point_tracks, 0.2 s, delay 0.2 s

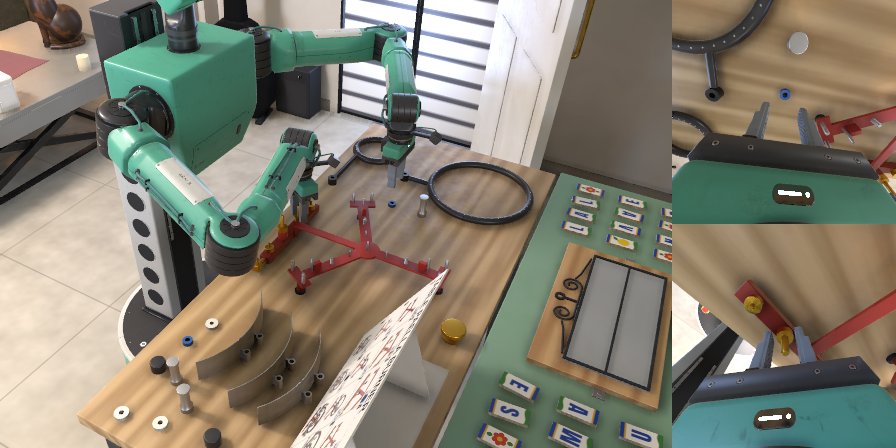R -95 -25 1581, -3 79 61, 52 53 -66, 32. L 160 -122 1641, -3 79 62, -47 53 -70, 42. Base. Camera 1006, 3 -78 -62
0: (298.2, 174.3, 1.507)
1: (293.5, 208.2, 1.598)
2: (303.2, 218.8, 1.563)
10: (398.9, 138.4, 1.567)
11: (389.9, 183.1, 1.619)
12: (399.3, 171.9, 1.663)
base: (0.000, 0.000, 0.000)

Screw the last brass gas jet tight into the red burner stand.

0: (298.3, 174.4, 1.506)
1: (288.6, 212.3, 1.582)
2: (308.3, 214.6, 1.577)
10: (398.9, 138.3, 1.567)
11: (389.9, 183.0, 1.619)
12: (399.3, 171.9, 1.663)
